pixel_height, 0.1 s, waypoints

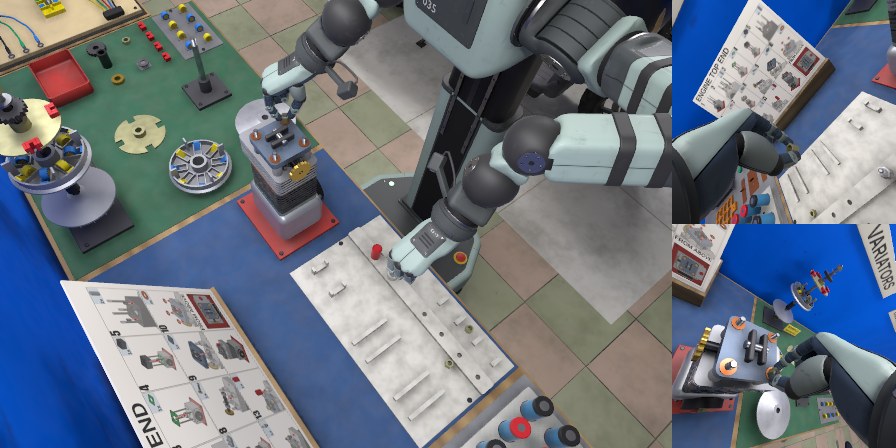R -63 620 551, 0 100 -1, -100 0 -7, 1, tips 11 29 104, 14 49 105, 6 38 52, -8 36 47. L 130 670 293, 0 100 0, 81 0 58, 3, tips 12 -29 104, 13 -49 105, 5 -38 52, -8 -36 47. Base. Camera 880, 3 88 48, 100 -4 0

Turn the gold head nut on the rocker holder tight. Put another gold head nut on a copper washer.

R285111260501508500499t516529485i504474486m500500500r500499500 L404266212500500500497t501491497i502510497m500500500r500501501 B500500500
